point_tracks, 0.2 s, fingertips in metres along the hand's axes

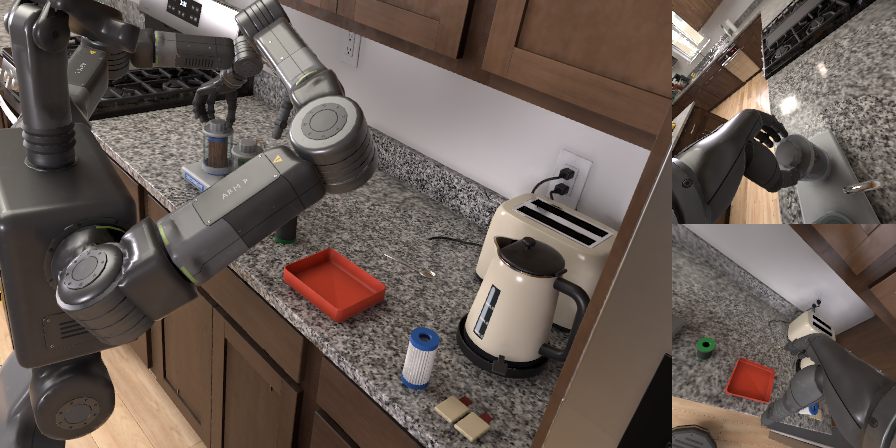R -54 -172 1125, -12 86 50, 85 -18 50, 96, tips 15 -12 123, 21 106 124, 4 106 125, -13 107 122, -28 104 102. L -296 -263 1572, -12 85 51, 77 40 -50, 53, tips 15 -13 124, 21 -81 125, 4 -81 125, -13 -78 122, -28 -81 110. Base. Camera 1702, 11 -85 -51
0: (311.8, 63.4, 1.065)
1: (276.9, 131.9, 1.096)
2: (332.5, 125.2, 1.154)
3 thumb: (0.015, -0.012, 0.123)
4 index: (0.021, 0.106, 0.124)
5 middle: (0.004, 0.106, 0.125)
6 ring: (-0.013, 0.107, 0.122)
7 little: (-0.028, 0.104, 0.102)
10: (219.4, 73.2, 1.511)
11: (228.2, 124.0, 1.554)
12: (208.8, 114.9, 1.590)
13 thumb: (0.015, -0.013, 0.124)
14 index: (0.021, -0.081, 0.125)
15 middle: (0.004, -0.081, 0.125)
16 ring: (-0.013, -0.078, 0.122)
17 little: (-0.028, -0.081, 0.110)
base: (0.000, 0.000, 0.000)

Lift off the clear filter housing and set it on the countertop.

0: (311.3, 63.2, 1.064)
1: (276.5, 131.7, 1.096)
2: (332.1, 125.1, 1.154)
10: (219.1, 73.5, 1.510)
11: (221.6, 125.2, 1.543)
12: (215.1, 114.6, 1.598)
14 index: (0.021, -0.080, 0.126)
15 middle: (0.004, -0.080, 0.126)
16 ring: (-0.013, -0.080, 0.121)
17 little: (-0.028, -0.083, 0.109)
